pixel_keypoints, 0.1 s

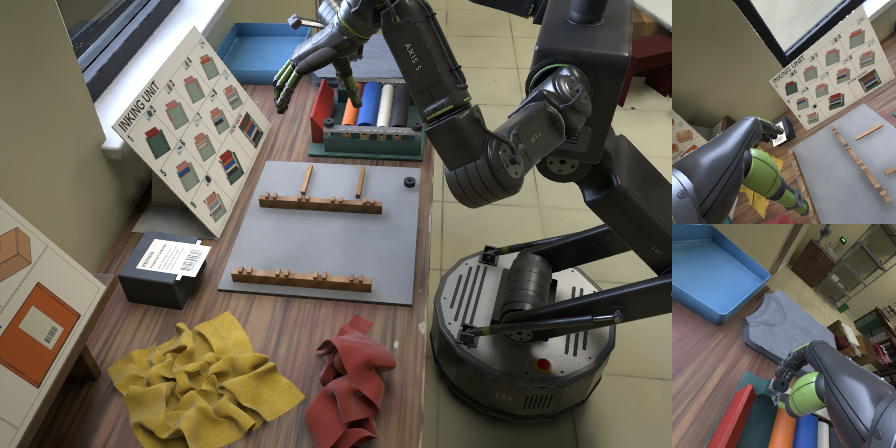R 14 -385 1513, 4 74 68, 20 -67 72, 17, tips 15 30 124, 24 62 125, 6 63 125, -10 43 56, -22 42 50. L -25 -200 963, 4 74 67, 99 4 -11, 96, tips 15 12 123, 21 -106 124, 4 -106 125, -13 -107 122, -28 -104 102. Base. Camera 829, -5 -74 -67

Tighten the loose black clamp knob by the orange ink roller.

R503207499505280497504268501t500497500i500503500m500503500r500499500l501499500 L479209499 B500500500
